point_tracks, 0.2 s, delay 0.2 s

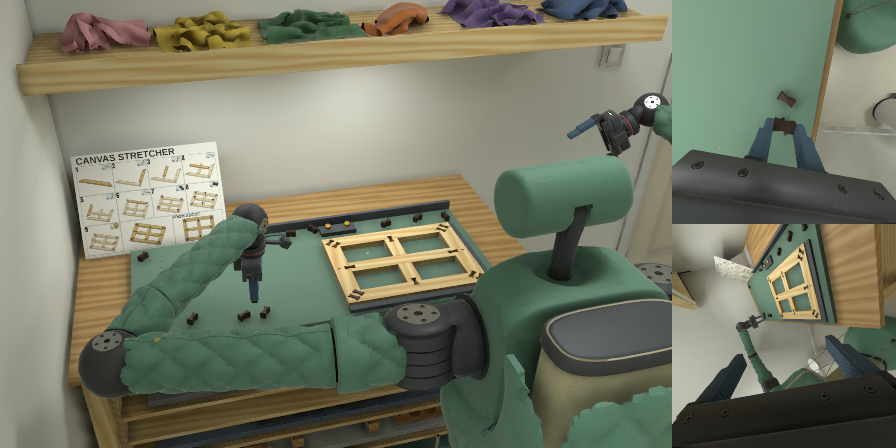R 647 -190 1775, -85 52 12, 50 71 49, 110. L -205 169 1685, -1 84 54, 9 54 -84, 29. Base. Camera 1168, 0 -84 -55
0: (619.8, 126.9, 1.762)
1: (571.1, 132.2, 1.743)
2: (587.1, 169.6, 1.808)
10: (250.7, 251.4, 1.620)
11: (253.3, 296.5, 1.665)
12: (253.5, 284.4, 1.706)
base: (0.000, 0.000, 0.000)

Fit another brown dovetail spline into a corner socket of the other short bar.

0: (619.9, 126.8, 1.761)
1: (571.2, 132.2, 1.743)
2: (587.1, 169.6, 1.807)
10: (292.5, 245.4, 1.642)
11: (293.3, 288.7, 1.692)
12: (294.5, 279.4, 1.724)
